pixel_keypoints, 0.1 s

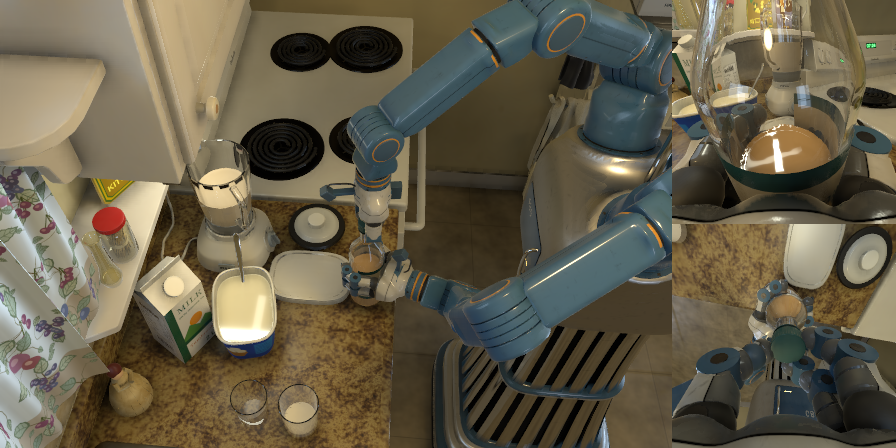R 63 -4 1150, 1 61 79, -5 -79 61, 14, tips 0 -20 114, 16 25 117, -16 9 115. L 40 79 1279, -91 -32 27, 42 -72 55, 37, tips 0 35 115, 14 -26 117, -16 -25 117. Camera 1190, -1 -61 -79

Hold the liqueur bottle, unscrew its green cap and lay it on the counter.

R536429501535500504532488496t500511494i501481490m503499500 L575588500523544496515568502t500488496i503514493m502514493
